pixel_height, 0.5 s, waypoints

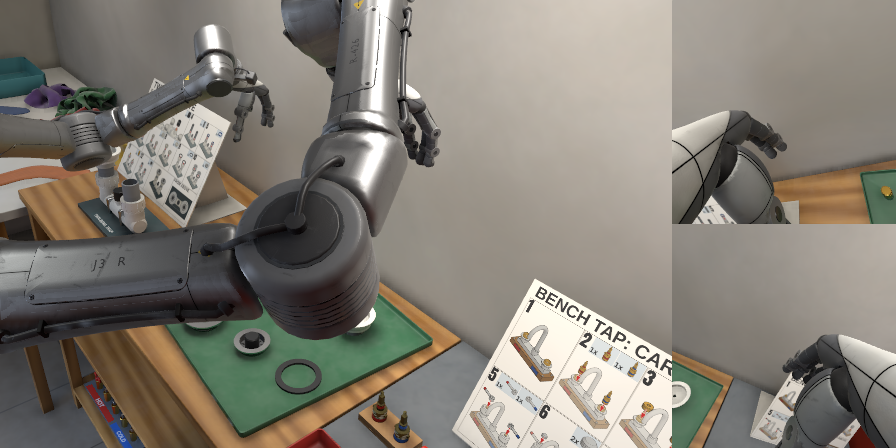R 80 353 770, 0 100 0, 89 0 47, 104, tips 9 -10 133, 25 112 135, 7 113 135, -11 113 131. L -163 539 1312, 0 100 1, -46 1 -89, 96, tips 10 5 134, 25 -107 135, 7 -107 135, -11 -43 71. Base. Camera 843, 3 51 86, 100 -5 0

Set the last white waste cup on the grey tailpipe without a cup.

R380159489 L307187222500515500499t500501500m500500500r500500499
